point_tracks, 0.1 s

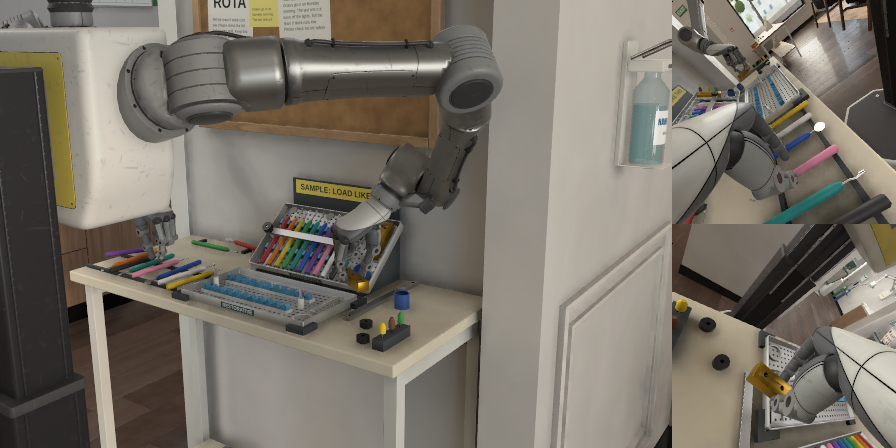R 34 97 1477, -7 91 41, -91 12 -41, 9, tips 16 33 134, 16 68 135, 7 48 68, -11 46 60. L -412 69 1745, 7 98 21, -80 -7 60, 7, tips 16 -33 134, 17 -67 136, 7 -47 80, -11 -43 71. Camera 545, -1 -97 -25
0: (357.3, 216.6, 1.428)
1: (359.0, 272.0, 1.483)
2: (345.6, 274.1, 1.471)
3: (0.016, 0.033, 0.134)
4: (0.016, 0.068, 0.135)
5: (0.007, 0.048, 0.068)
6: (-0.011, 0.046, 0.060)
10: (149.2, 201.9, 1.720)
11: (151.5, 252.7, 1.753)
12: (159.3, 253.9, 1.737)
13: (0.016, -0.033, 0.134)
14: (0.017, -0.067, 0.136)
15: (0.007, -0.047, 0.080)
16: (-0.011, -0.043, 0.071)

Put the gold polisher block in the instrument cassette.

0: (355.1, 215.3, 1.439)
1: (350.8, 271.5, 1.489)
2: (344.1, 274.0, 1.475)
3: (0.016, 0.045, 0.131)
4: (0.018, 0.057, 0.132)
10: (149.0, 202.0, 1.720)
11: (151.4, 252.9, 1.753)
12: (159.2, 254.0, 1.737)
13: (0.016, -0.034, 0.134)
14: (0.016, -0.067, 0.136)
16: (-0.011, -0.043, 0.070)
